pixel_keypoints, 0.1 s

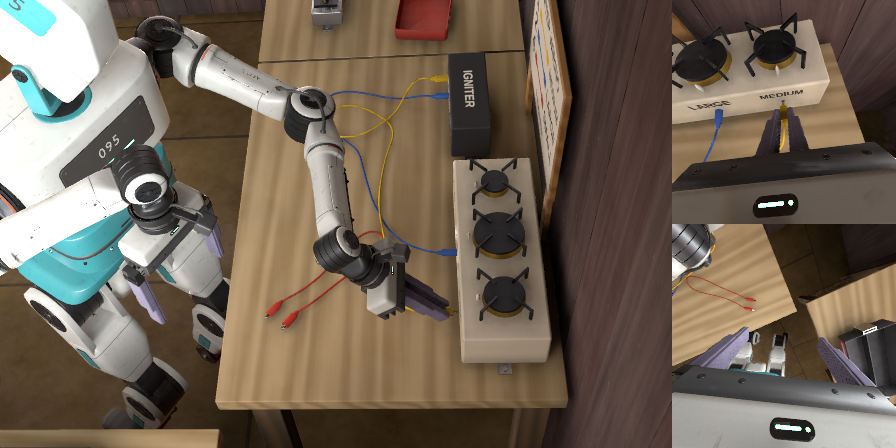R -227 87 1346, 10 59 81, -56 70 -44, 128. L 186 152 1574, 72 43 55, -4 81 -58, 13. Base. Camera 1430, -10 -59 -80

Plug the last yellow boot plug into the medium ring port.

R332516500 L560586500606632502605619497 B500500500
